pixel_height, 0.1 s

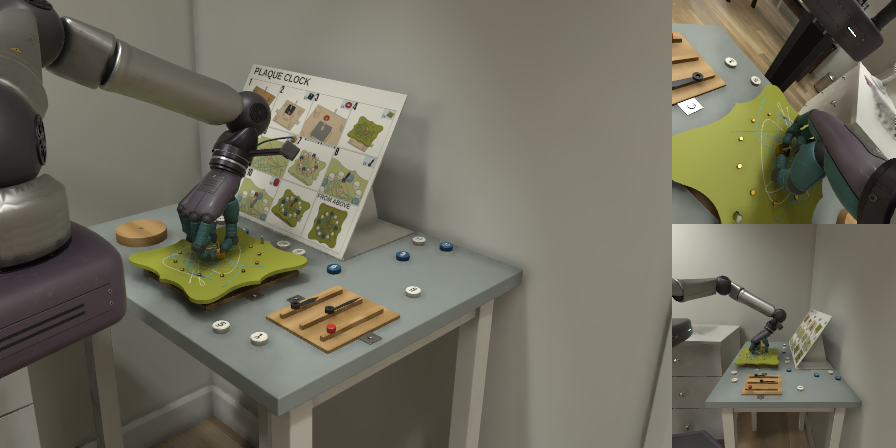R -182 472 1038, 0 100 0, -50 0 -87, 8, tips 18 30 107, 19 62 109, 6 44 68, -10 40 60, -21 40 54. Base. Camera 507, 1 37 93, 100 -2 0

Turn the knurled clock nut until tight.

R216257034500561500492t500505497i501490495m500500497r500500499l500501498 B500500500
